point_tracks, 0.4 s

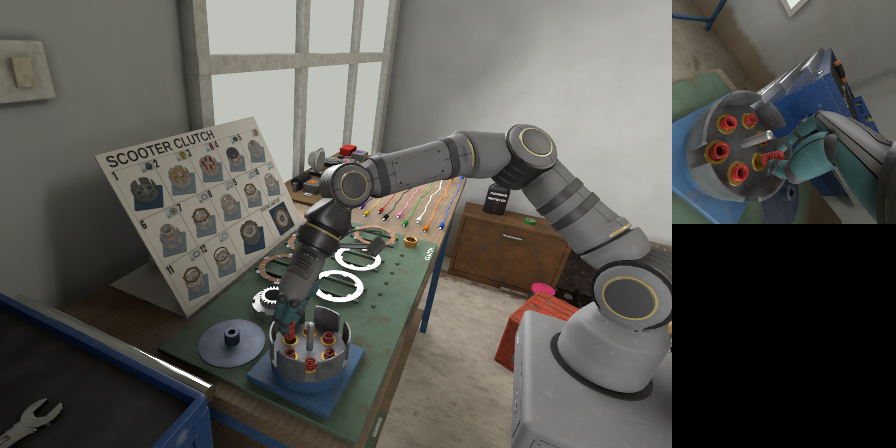R -67 145 542, -24 83 49, -43 36 -82, 4, tips 13 28 104, 13 52 105, 5 37 55. Base. Camera 1279, 7 -89 -45
0: (305.8, 257.7, 0.483)
1: (293.2, 317.9, 0.552)
2: (284.5, 327.4, 0.532)
3: (0.013, 0.028, 0.104)
4: (0.013, 0.052, 0.105)
5: (0.005, 0.037, 0.055)
base: (0.000, 0.000, 0.000)

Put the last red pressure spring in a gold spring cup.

0: (308.8, 260.5, 0.485)
1: (294.1, 320.2, 0.553)
2: (286.6, 328.4, 0.537)
3: (0.014, 0.035, 0.102)
4: (0.014, 0.046, 0.103)
5: (0.005, 0.037, 0.056)
